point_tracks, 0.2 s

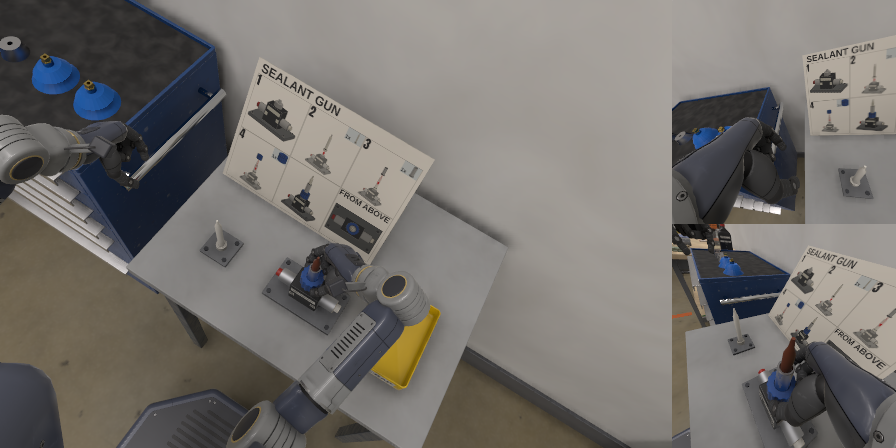R -46 106 889, -59 44 68, -17 -89 43, 25, tips 15 19 124, 18 73 125, 7 45 63, -10 43 56, -22 42 51. L -356 -100 805, 19 47 86, -10 88 -46, 28, tips 15 -17 124, 16 -77 125, 6 -43 74, -10 -40 66, -21 -39 59. Base. Camera 959, 15 -44 -88
0: (348.7, 252.4, 0.808)
1: (313.3, 287.0, 0.879)
2: (310.0, 265.6, 0.899)
3: (0.015, 0.019, 0.124)
4: (0.018, 0.073, 0.125)
5: (0.007, 0.045, 0.063)
6: (-0.010, 0.043, 0.056)
7: (-0.022, 0.042, 0.051)
10: (93.1, 123.6, 0.702)
11: (133.2, 178.6, 0.795)
12: (141.1, 156.7, 0.816)
13: (0.015, -0.017, 0.124)
14: (0.016, -0.077, 0.125)
15: (0.006, -0.043, 0.074)
16: (-0.010, -0.040, 0.066)
17: (-0.021, -0.039, 0.059)
base: (0.000, 0.000, 0.000)

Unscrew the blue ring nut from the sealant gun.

0: (345.2, 242.4, 0.815)
1: (315.8, 282.1, 0.884)
2: (308.4, 269.3, 0.894)
3: (0.015, 0.038, 0.120)
4: (0.018, 0.056, 0.121)
6: (-0.011, 0.043, 0.056)
10: (93.3, 123.6, 0.702)
11: (133.3, 178.7, 0.795)
12: (141.3, 156.6, 0.816)
15: (0.006, -0.044, 0.074)
